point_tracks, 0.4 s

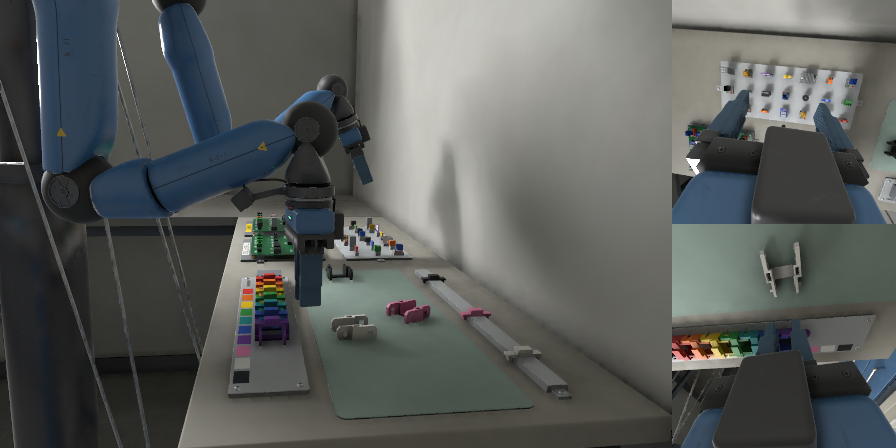R -39 97 705, -2 99 17, 26 17 -95, 22. L 72 -130 1308, 36 87 33, 7 33 -94, 94. Base. Camera 278, 2 -98 -17
0: (307.7, 207.2, 0.685)
1: (303.8, 288.5, 0.725)
2: (309.9, 297.6, 0.685)
10: (346.3, 129.1, 1.268)
11: (365.6, 178.1, 1.254)
12: (360.4, 167.5, 1.362)
base: (0.000, 0.000, 0.000)

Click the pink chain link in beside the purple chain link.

0: (376.3, 203.5, 0.736)
1: (359.8, 277.0, 0.791)
2: (389.4, 290.6, 0.723)
10: (346.7, 129.3, 1.268)
11: (366.0, 178.3, 1.254)
12: (360.7, 167.7, 1.362)
